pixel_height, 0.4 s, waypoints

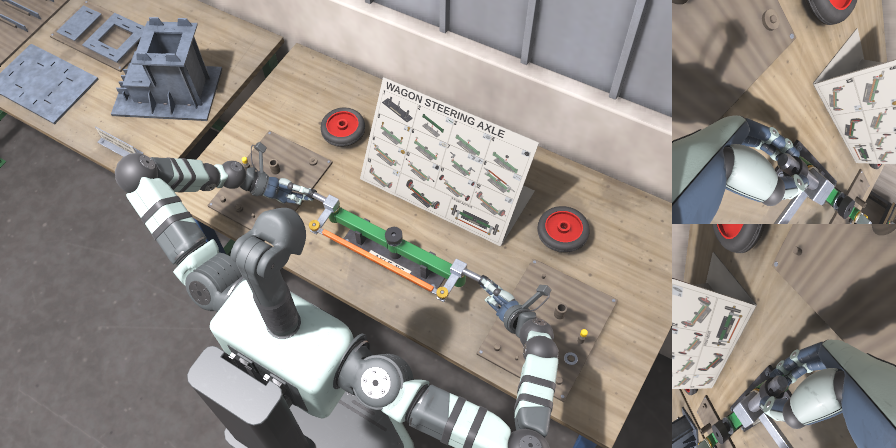R 162 1641 787, -66 -5 75, 22 94 26, 17, tips 13 24 104, 20 54 106, 6 53 105, -8 36 47. L -253 1644 1066, 94 -7 -33, -17 -94 -28, 17, tips 12 -22 104, 20 -51 105, 5 -53 105, -9 -36 47. Base. Camera 1743, -10 86 51, 99 11 0

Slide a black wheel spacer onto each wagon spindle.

R469274104500500500485t500510497i499495498m500494498r500500500 L321198099500500500485t502489497i498509497m500502499r500500500 B500500500
